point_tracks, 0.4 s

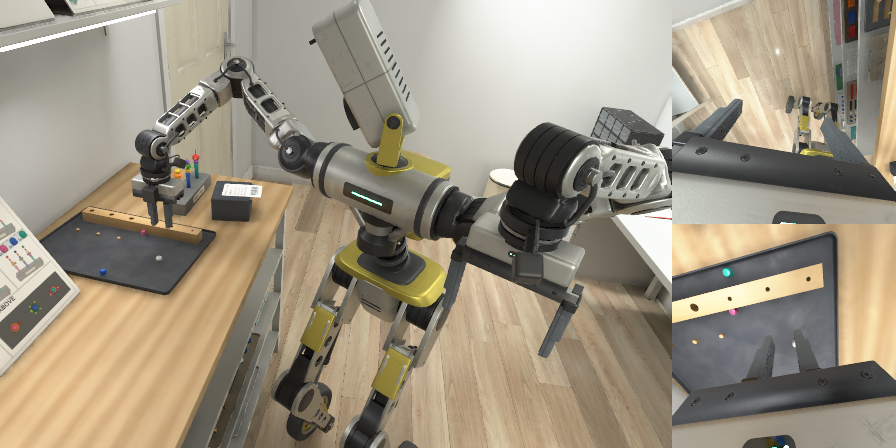R -446 -7 1188, -10 85 52, 98 18 -11, 28. L 193 116 559, -10 85 52, -81 -37 46, 110. Base. Camera 742, 10 -85 -52
0: (156.0, 178.3, 1.126)
1: (152.0, 218.7, 1.191)
2: (169.5, 222.1, 1.185)
10: (526.6, 235.7, 0.497)
11: (445.9, 295.2, 0.589)
12: (550.5, 345.8, 0.529)
base: (0.000, 0.000, 0.000)

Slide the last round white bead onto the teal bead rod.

0: (151.2, 198.9, 1.097)
1: (147.2, 239.3, 1.162)
2: (165.1, 242.9, 1.156)
10: (526.7, 235.8, 0.497)
11: (446.0, 295.2, 0.589)
12: (550.5, 345.9, 0.529)
